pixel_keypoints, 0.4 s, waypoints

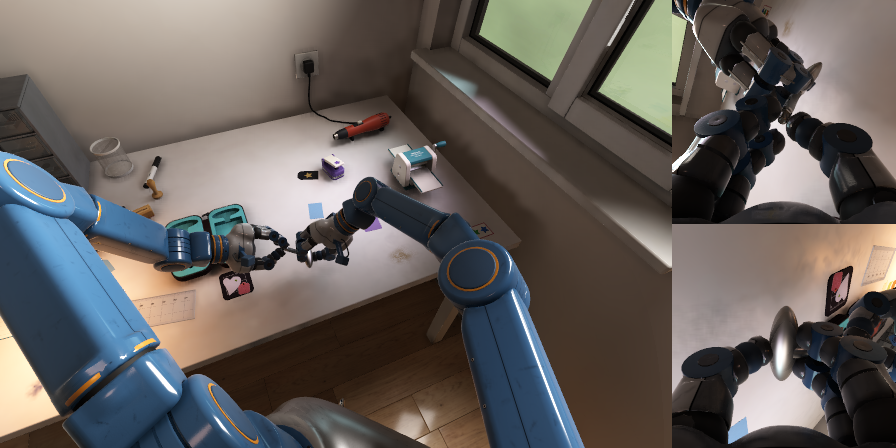R -60 68 833, -65 56 52, -74 -32 -58, 15, tips 0 -20 115, 16 18 117, -15 18 117. L -137 53 800, 85 1 53, -11 98 17, 1, tips 0 13 115, 18 -11 118, -15 -10 116. Camera 753, 0 -64 -77

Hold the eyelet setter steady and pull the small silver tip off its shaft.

R507499500478543495470539505t500513492i499488493m501487493 L387536501439544502440522500t500506500i498492499m500493501
